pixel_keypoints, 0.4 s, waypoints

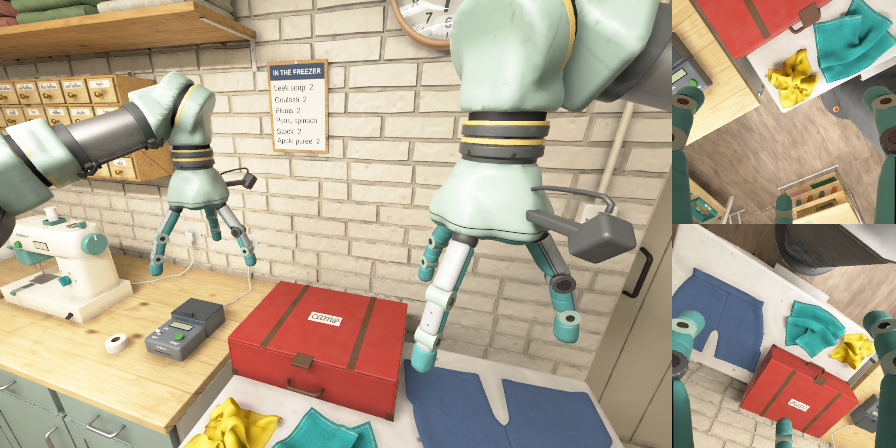R 131 87 285, 0 94 34, -96 -10 28, 142, tips 0 -82 147, 71 41 147, -71 41 147. L -223 50 507, 0 94 34, 96 10 -28, 142, tips 0 82 147, 71 -41 147, -71 -41 147. Base. Head 17 20. Camera 646, 0 -94 -35

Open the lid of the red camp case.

R656453490729655491550609492 L362440494413550495337532495 B520520491
